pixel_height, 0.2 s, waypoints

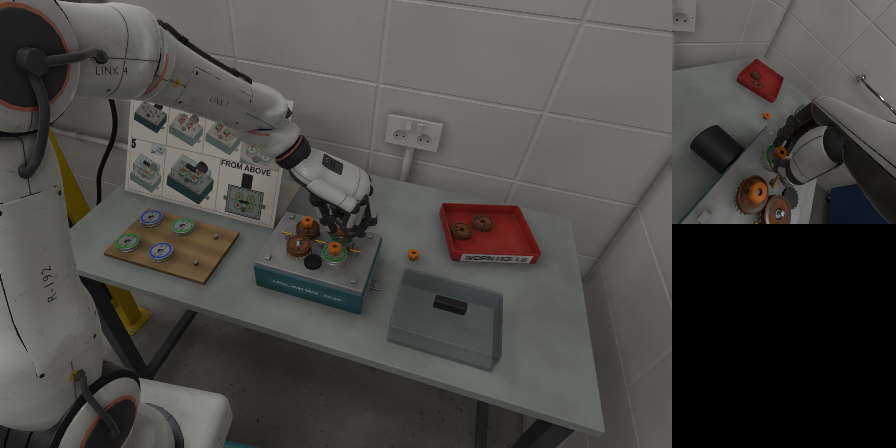R 37 575 605, 6 100 0, 99 -6 -12, 17, tips 22 45 176, 35 83 178, 8 84 178, -15 61 79, -31 59 72. Base. Camera 699, 3 68 73, 100 -4 0

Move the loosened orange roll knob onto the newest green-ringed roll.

R342226124499547500485t501514496i498494498m501494497r500500500l501500501 B500500500
